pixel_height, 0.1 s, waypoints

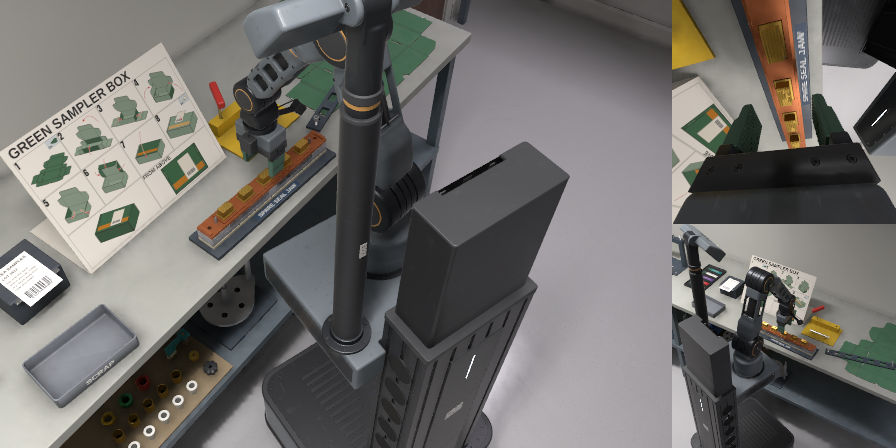R -134 1053 1033, 0 100 -1, 78 0 -62, 64. Base. Camera 1168, 2 77 63, 100 -2 0

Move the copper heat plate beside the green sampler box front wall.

R263171079 B500500501
